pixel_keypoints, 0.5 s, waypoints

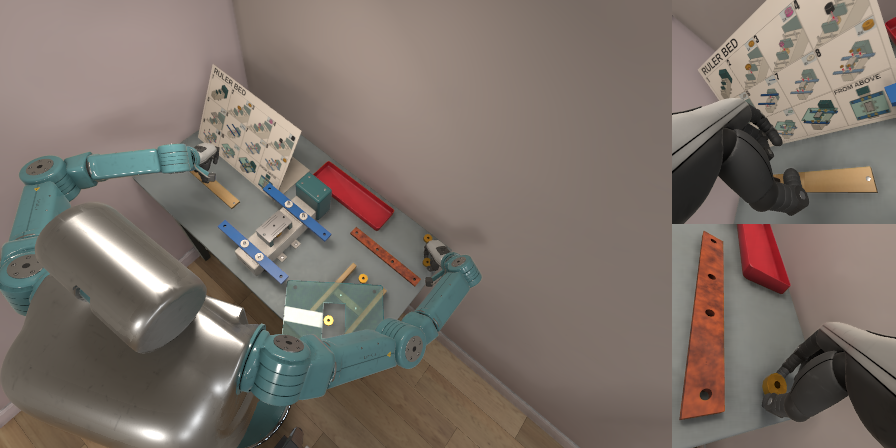R 296 120 1196, -6 44 90, -16 -89 43, 13, tips 16 26 124, 16 64 126, 6 44 74. L -376 -162 1133, -7 44 90, -19 87 -44, 21, tips 17 -22 106, 17 -72 107, 6 -43 74. Base. Camera 1120, 7 -44 -90

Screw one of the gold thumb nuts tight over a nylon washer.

R599527484589553487587544483t501514496i502487496m500500495 L367382500374429498379409502t500500500i500500500m500500500 B500500500
